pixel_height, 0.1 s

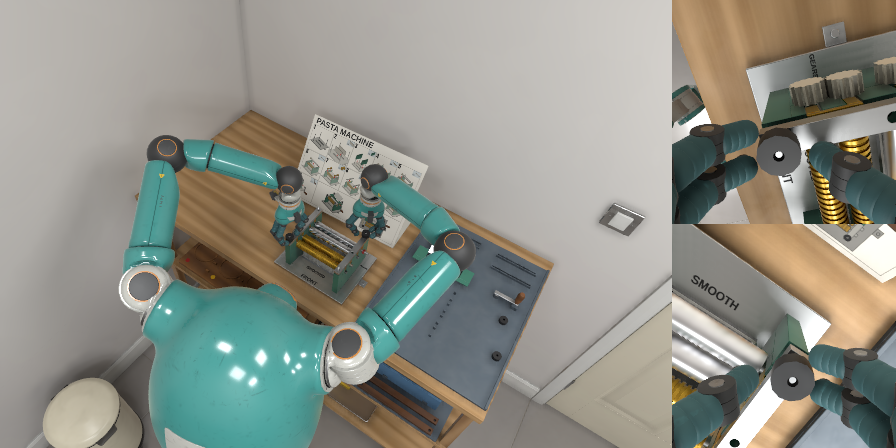R 155 1101 866, 0 100 1, 100 0 7, 29, tips 0 -24 146, 12 22 146, -12 23 147. L -66 1102 842, 0 100 0, 78 0 63, 30, tips 0 24 145, 12 -23 147, -12 -23 147. Base. Camera 1249, 5 78 63, 100 -6 0

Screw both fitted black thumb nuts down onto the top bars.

R364232147499443499500t500500500i500500500m500500500 L289234147500446500501t500500500i500500500m500499500
